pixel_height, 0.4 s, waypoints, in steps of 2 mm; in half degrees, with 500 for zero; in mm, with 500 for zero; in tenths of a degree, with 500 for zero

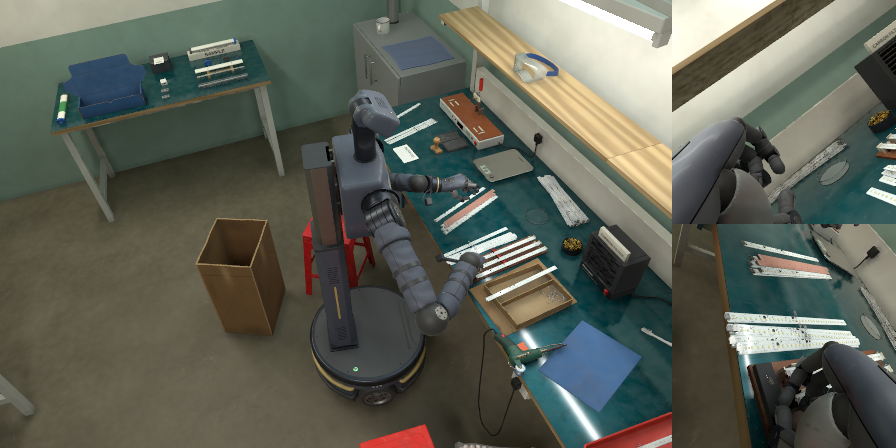R 337 1521 1253, 2 100 5, 35 -6 93, 0, tips 18 38 106, 20 52 108, 6 44 68, -10 41 61, -21 40 55. L 401 1401 1537, 70 71 -3, -71 70 4, 8, tips 17 -31 107, 18 -63 108, 7 -44 74, -10 -40 66, -21 -39 59. Base. Camera 2293, -7 70 71, 100 10 0

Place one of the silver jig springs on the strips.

R467269395500498500500t500502499i500498499m500500500r500500500l500500500 L472196446500500500501t500501500i500500500m500500500r500500499l500500500 B500500500
